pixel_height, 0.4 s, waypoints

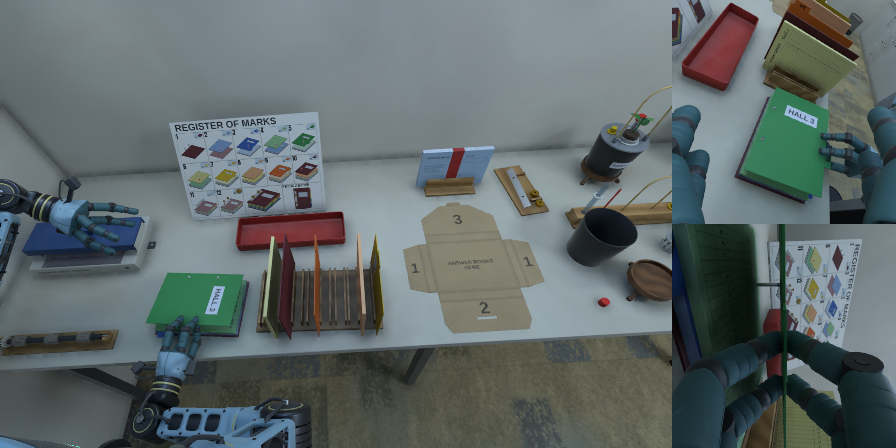R -388 842 321, 5 8 100, 0 -100 8, 0, tips 18 -5 130, 19 6 130, -19 6 130, -19 -5 130. L -518 669 478, 87 49 -6, 19 -43 -88, 112, tips 19 66 131, 19 -66 131, -19 -66 131, -19 66 131. Base. Camera 909, -3 81 58, 100 3 0

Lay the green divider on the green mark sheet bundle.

R191325046470500501500t500529480i500458462m500460464r500539464 L121229240 B500500500
